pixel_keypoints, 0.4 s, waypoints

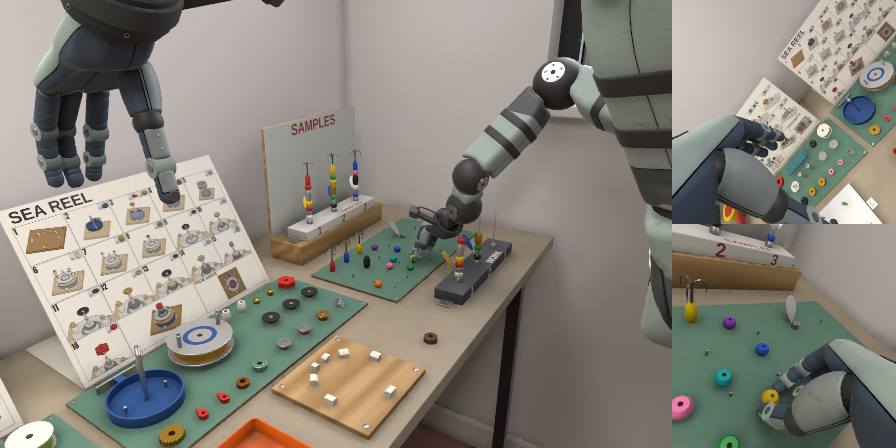R 181 72 1173, -40 84 37, 9 -37 93, 6, tips 13 26 105, 13 52 105, 5 36 62, -8 34 55. L -149 -32 360, 3 93 36, 81 18 -56, 81, tips 13 10 103, 18 -89 104, 3 -89 105, -11 -90 102. Base. Camera 1294, -3 -93 -36

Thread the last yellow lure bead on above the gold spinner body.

R605470493581540496580535491t500508497i501493498m500500495r500500496 L254154502 B500500500
